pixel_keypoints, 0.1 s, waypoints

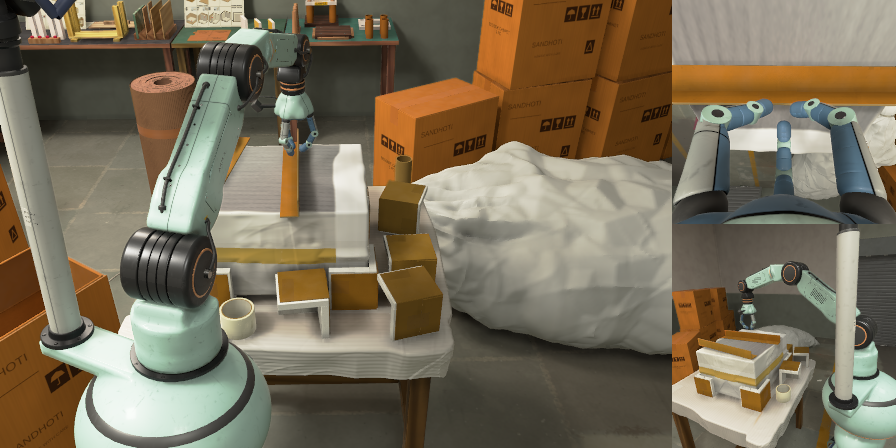R -103 -194 1553, 1 84 53, 45 -48 75, 21, tips 0 -23 144, 14 8 143, -14 8 143. Base. Camera 884, -1 -84 -54

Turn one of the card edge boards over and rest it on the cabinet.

R457319500454392498464380502t500500502i504502503m496502503 B500500500
